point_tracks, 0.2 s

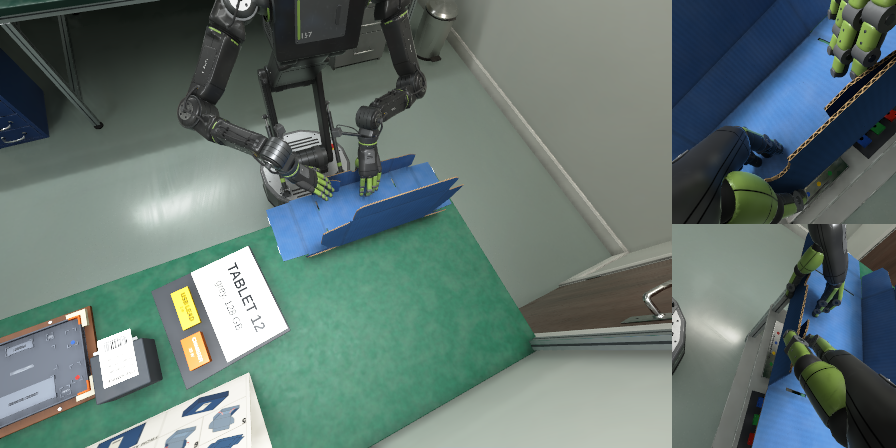R -119 -115 985, -32 39 86, 94 2 35, 30, tips 55 104 74, 26 143 96, 4 154 101, -18 144 99, -39 123 85. L 82 -162 1080, -13 30 95, -21 -94 27, 52, tips 24 -41 125, 21 -106 124, 5 -110 122, -12 -107 122, -28 -104 103. Base. Camera 1740, 10 -38 -92
0: (307.1, 166.7, 0.881)
1: (290.3, 186.8, 0.976)
2: (305.5, 187.6, 0.993)
3: (0.055, 0.104, 0.074)
4: (0.026, 0.143, 0.096)
5: (0.004, 0.154, 0.101)
6: (-0.018, 0.144, 0.099)
7: (-0.039, 0.123, 0.085)
10: (365.9, 160.5, 0.966)
11: (355.9, 168.1, 1.090)
12: (360.7, 186.4, 1.070)
13: (0.024, -0.041, 0.125)
14: (0.021, -0.106, 0.124)
15: (0.005, -0.110, 0.122)
16: (-0.012, -0.107, 0.122)
17: (-0.028, -0.104, 0.103)
base: (0.000, 0.000, 0.000)

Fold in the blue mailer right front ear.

0: (303.1, 171.4, 0.870)
1: (285.8, 190.1, 0.965)
2: (301.4, 191.7, 0.983)
4: (0.027, 0.144, 0.096)
5: (0.004, 0.154, 0.102)
6: (-0.018, 0.145, 0.097)
7: (-0.040, 0.123, 0.085)
10: (365.7, 164.2, 0.982)
11: (356.0, 170.6, 1.103)
12: (359.5, 185.3, 1.092)
13: (0.024, -0.046, 0.124)
14: (0.022, -0.106, 0.125)
15: (0.005, -0.099, 0.126)
16: (-0.013, -0.107, 0.122)
17: (-0.028, -0.105, 0.102)
